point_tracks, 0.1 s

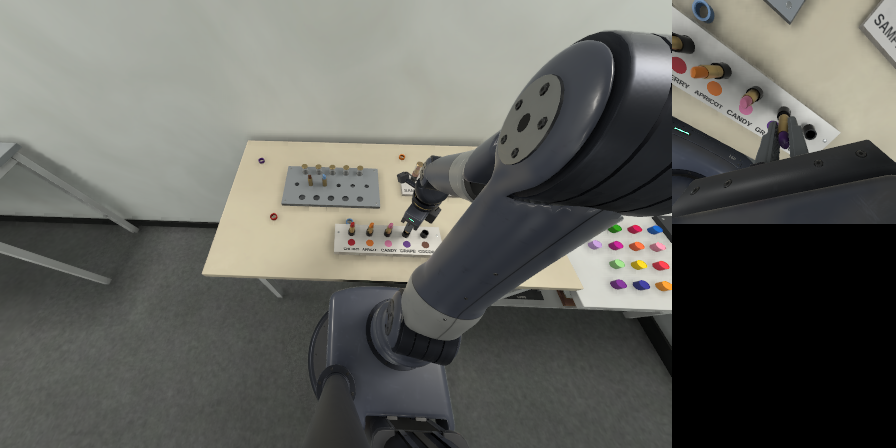R 224 5 671, 0 50 87, 62 -68 39, 14. Base. Camera 664, 0 -50 -87
0: (423.2, 201.4, 0.567)
1: (406.7, 228.7, 0.665)
2: (412.4, 220.8, 0.678)
base: (0.000, 0.000, 0.000)

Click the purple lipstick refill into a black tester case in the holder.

0: (422.5, 202.3, 0.571)
1: (407.4, 227.7, 0.671)
2: (410.7, 223.1, 0.679)
